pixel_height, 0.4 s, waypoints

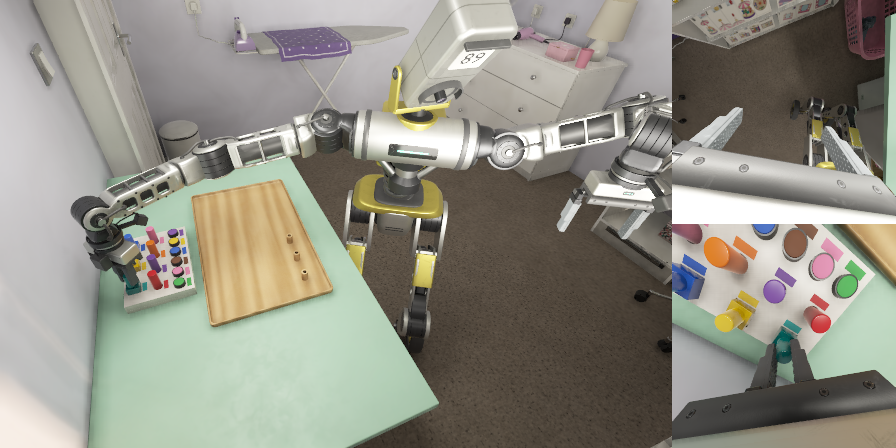R -492 707 570, 0 100 0, 93 0 -36, 20. L 542 484 542, 0 100 0, -99 0 15, 110. Base. Camera 781, 2 67 74, 100 -3 0

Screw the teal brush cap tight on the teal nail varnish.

R128277073500504500515 L593227297 B500500500
